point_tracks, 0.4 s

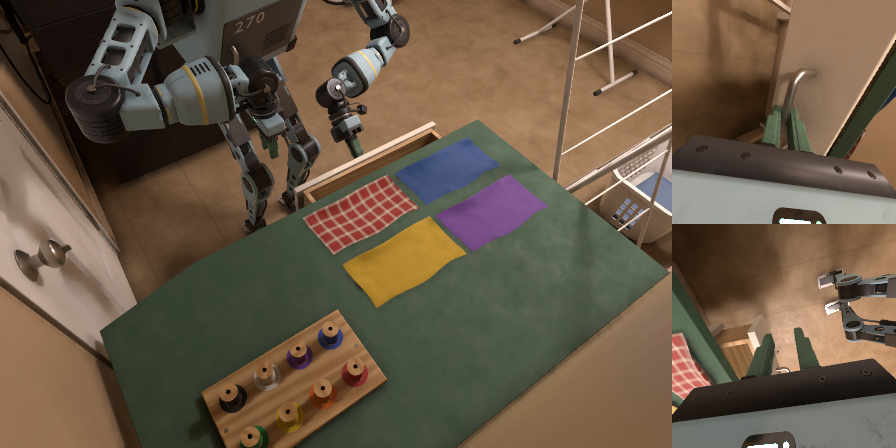R -165 -188 1093, 0 58 82, -56 -67 48, 29. L 71 -188 1286, 42 90 15, 35 -1 -94, 11. Base. Camera 1645, 0 -58 -81
0: (262.5, 109.9, 0.995)
1: (273.9, 153.7, 1.081)
2: (264.3, 142.1, 1.104)
10: (342.4, 120.9, 1.269)
11: (361.4, 158.1, 1.272)
12: (357.2, 159.7, 1.300)
base: (0.000, 0.000, 0.000)

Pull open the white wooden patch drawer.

0: (262.5, 109.6, 0.995)
1: (273.9, 153.5, 1.081)
2: (264.3, 141.9, 1.104)
10: (333.1, 111.2, 1.294)
11: (351.0, 148.1, 1.303)
12: (348.4, 149.2, 1.321)
